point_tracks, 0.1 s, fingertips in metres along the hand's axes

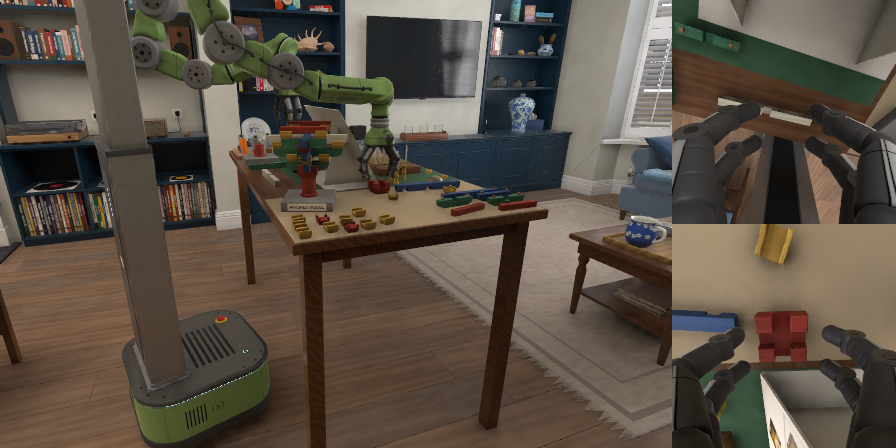R 140 -166 1310, 1 94 33, -95 12 -31, 70, tips 18 -43 147, 18 43 147, -18 43 147, -18 -43 147. L -174 -367 1448, 1 94 33, 57 26 -78, 44, tips 18 30 146, 18 -30 147, -18 -30 147, -18 30 147. Base. Camera 1158, -1 -94 -33
0: (378.4, 135.7, 1.270)
1: (389.8, 171.6, 1.323)
2: (364.8, 173.7, 1.296)
3 thumb: (0.018, -0.043, 0.147)
4 index: (0.018, 0.043, 0.147)
5 middle: (-0.018, 0.043, 0.147)
6 ring: (-0.018, -0.043, 0.147)
10: (285.6, 87.5, 1.409)
11: (291.6, 122.8, 1.423)
12: (283.2, 121.7, 1.473)
13 thumb: (0.018, 0.030, 0.146)
14 index: (0.018, -0.030, 0.147)
15 middle: (-0.018, -0.030, 0.147)
16 ring: (-0.018, 0.030, 0.147)
base: (0.000, 0.000, 0.000)

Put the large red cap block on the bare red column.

0: (378.7, 136.7, 1.271)
1: (390.1, 172.6, 1.324)
2: (365.0, 174.7, 1.296)
10: (285.7, 87.5, 1.409)
11: (291.7, 122.9, 1.423)
12: (283.3, 121.7, 1.473)
